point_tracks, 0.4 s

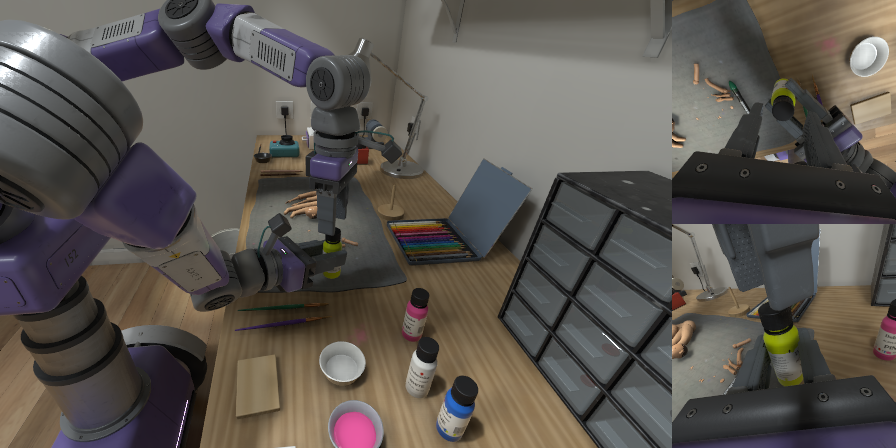R -6 54 610, 78 -13 61, 60 43 -67, 34. L -5 -9 571, -4 86 51, -35 47 -81, 49. Camera 464, 4 -86 -51
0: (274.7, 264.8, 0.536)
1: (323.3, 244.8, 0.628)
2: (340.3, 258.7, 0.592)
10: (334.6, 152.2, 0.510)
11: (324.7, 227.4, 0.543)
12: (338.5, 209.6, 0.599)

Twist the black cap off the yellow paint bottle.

0: (274.9, 264.9, 0.536)
1: (328.5, 248.9, 0.617)
2: (335.1, 254.4, 0.603)
10: (334.7, 161.5, 0.518)
11: (323.9, 234.3, 0.553)
12: (339.6, 217.5, 0.605)
